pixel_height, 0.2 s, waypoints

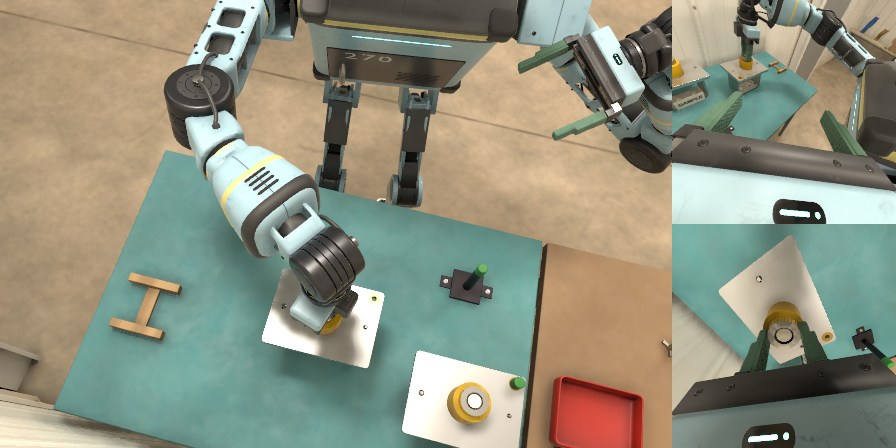R 13 839 215, 0 100 -1, 53 0 85, 41. L 336 670 495, -89 35 -29, -34 -8 94, 110. Base. Camera 1036, 3 92 39, 100 -4 0

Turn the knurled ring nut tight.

R323307198500490500512 L542098365 B500500500
